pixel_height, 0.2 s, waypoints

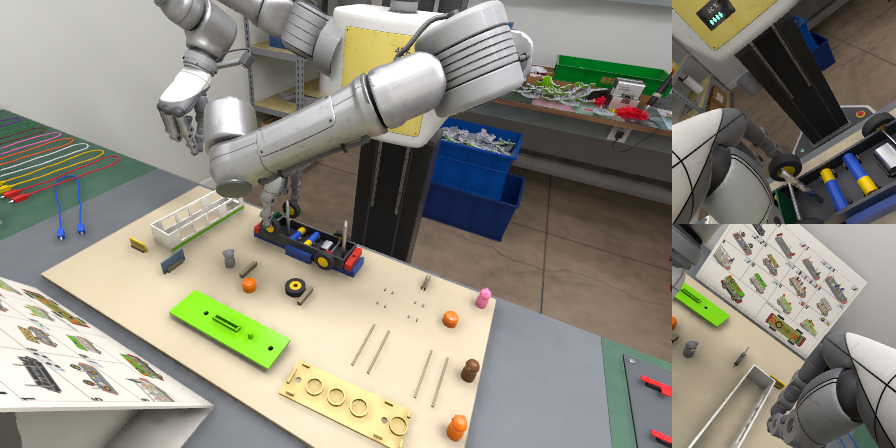R -271 321 677, 0 100 0, -47 0 -88, 0, tips 17 42 134, 19 55 136, 7 47 73, -11 45 65. L -86 414 600, 0 100 -1, -41 -1 -91, 55, tips 11 -3 134, 17 -100 136, 7 -48 68, -12 -46 60. Base. Camera 505, 4 59 80, 100 -6 0

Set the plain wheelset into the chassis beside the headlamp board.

R194146185t501503499i500498499m500500500r500499500 L281214081500500500485t500487501i500514501m500500500r500500500 B500500500
